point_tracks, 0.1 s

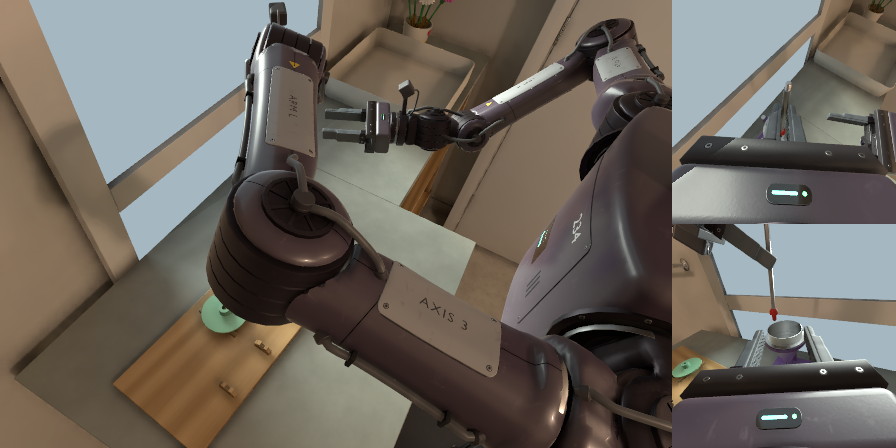R -13 -204 865, -100 -7 2, 7 -77 64, 54. L -104 -256 782, -15 -22 96, 99 2 16, 7. Base. Camera 757, 12 -63 -77
0: (387.8, 126.6, 0.862)
1: (327.3, 134.3, 0.841)
2: (330.2, 111.9, 0.889)
10: (280.0, 76.0, 0.666)
11: (285.6, 84.1, 0.784)
12: (270.9, 83.0, 0.780)
base: (0.000, 0.000, 0.000)

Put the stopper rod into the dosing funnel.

0: (387.7, 126.6, 0.863)
1: (327.3, 134.3, 0.842)
2: (330.1, 111.9, 0.889)
10: (281.3, 74.5, 0.674)
11: (284.4, 78.8, 0.790)
12: (273.4, 78.3, 0.786)
